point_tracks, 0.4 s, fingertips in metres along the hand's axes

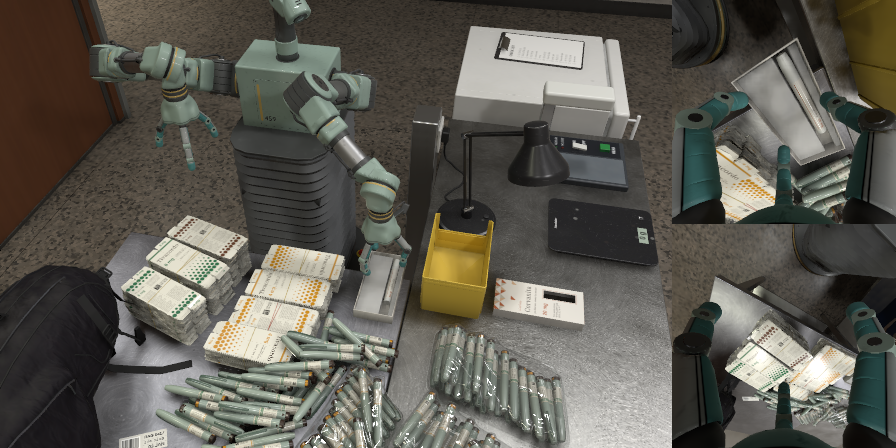R -378 -198 1565, 3 73 69, 97 15 -21, 142, tips 0 -82 147, 71 41 147, -71 41 147. L 116 90 1561, 7 74 67, 96 13 -23, 90, tips 0 53 147, 46 -26 147, -45 -26 147. Camera 1995, -3 -73 -68
0: (177.7, 105.4, 1.483)
1: (158.7, 141.6, 1.582)
2: (216.7, 149.7, 1.549)
3 thumb: (0.000, -0.082, 0.147)
4 index: (0.071, 0.041, 0.147)
5 middle: (-0.071, 0.041, 0.147)
10: (379.8, 223.7, 1.480)
11: (401.8, 261.3, 1.548)
12: (359.7, 255.2, 1.574)
13 thumb: (0.000, 0.053, 0.147)
14 index: (0.046, -0.026, 0.147)
15 middle: (-0.045, -0.026, 0.147)

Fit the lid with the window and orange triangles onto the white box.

0: (177.6, 105.3, 1.484)
1: (158.6, 141.5, 1.582)
2: (216.6, 149.6, 1.549)
10: (377.8, 205.5, 1.437)
11: (408.6, 243.6, 1.494)
12: (361.5, 241.5, 1.533)
13 thumb: (0.000, 0.058, 0.147)
14 index: (0.050, -0.029, 0.147)
15 middle: (-0.050, -0.029, 0.146)
